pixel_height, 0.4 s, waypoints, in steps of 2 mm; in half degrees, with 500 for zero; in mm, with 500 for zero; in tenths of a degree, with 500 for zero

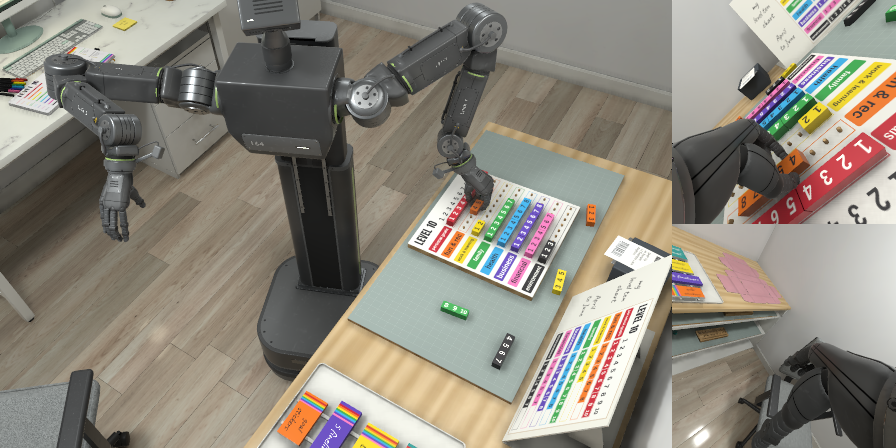R -523 975 908, 0 100 0, -21 0 -98, 81, tips 13 -10 103, 18 89 104, 3 90 105, -11 90 102, -24 88 86. L 288 1235 1141, 0 100 0, -83 0 55, 7, tips 13 -26 104, 13 -55 105, 6 -36 59, -8 -30 53, -18 -33 48. Base. Camera 2099, -6 75 66, 100 8 0

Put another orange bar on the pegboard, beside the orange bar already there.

R132219562500500500500t500500500 L477203436500500500502t500502500i500498500m500500500r500498500l500500500 B500500500
